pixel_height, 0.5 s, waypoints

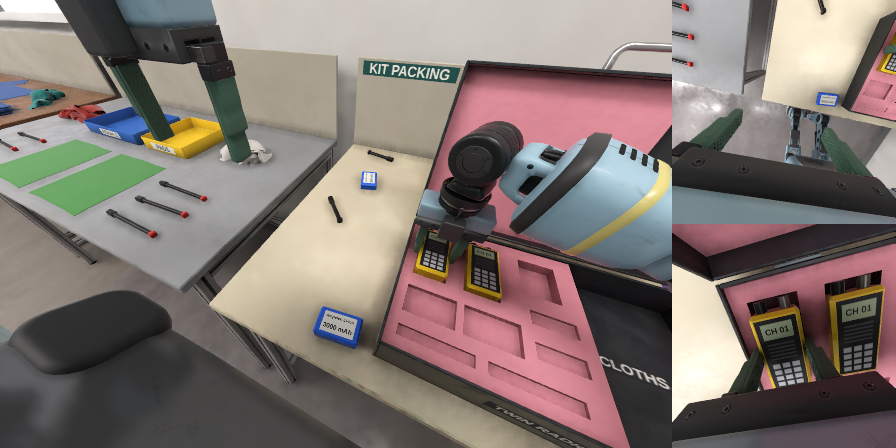R 197 351 281, -1 100 0, 91 1 -42, 55. L -154 105 243, 0 100 0, 91 0 -42, 110. Base. Head 25 44. Camera 426, 0 70 71, 100 0 0

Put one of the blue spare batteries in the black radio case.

R434250074500500500515 L196136321 B500500500
